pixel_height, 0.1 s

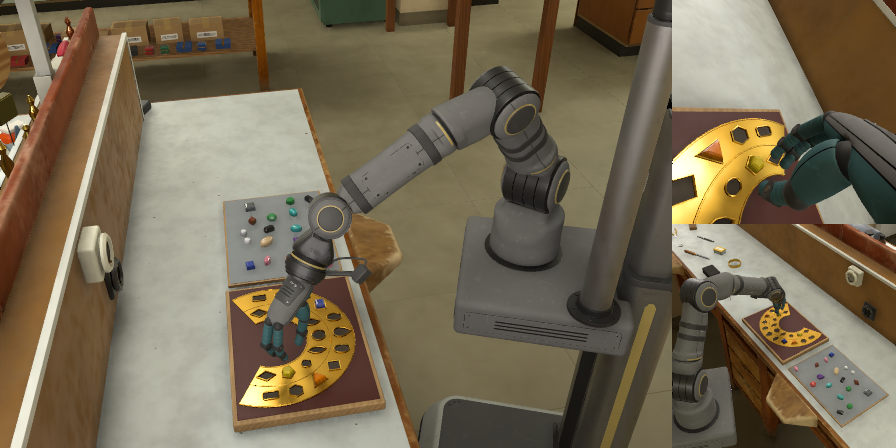R -92 749 745, 0 100 1, -72 1 -69, 23, tips 13 21 105, 20 58 106, 6 57 105. Base. Camera 808, -1 57 82, 100 3 0

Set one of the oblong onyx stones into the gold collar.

R289345059500500500511t500487501i498515501m499489489 B500500500
